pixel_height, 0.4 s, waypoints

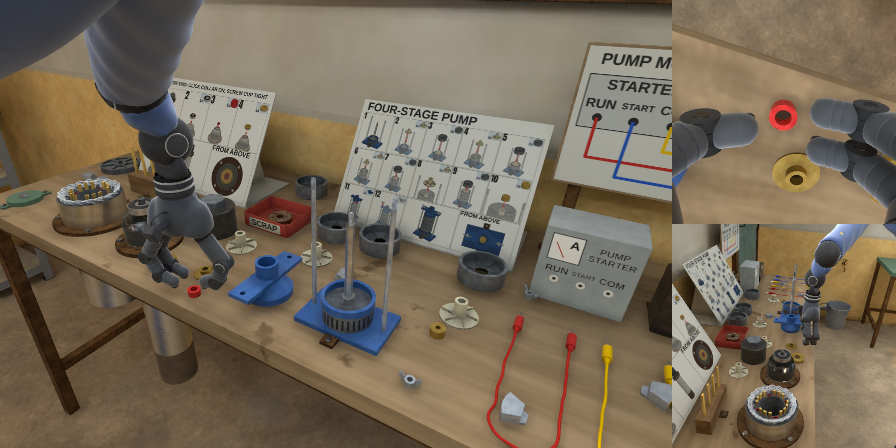R -252 460 621, 0 100 -1, -96 1 29, 35, tips 0 -30 159, 15 27 160, -15 28 160. Camera 486, 1 48 88, 100 -2 0

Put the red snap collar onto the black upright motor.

R193288011500500500499t500501500i500500500m500501500
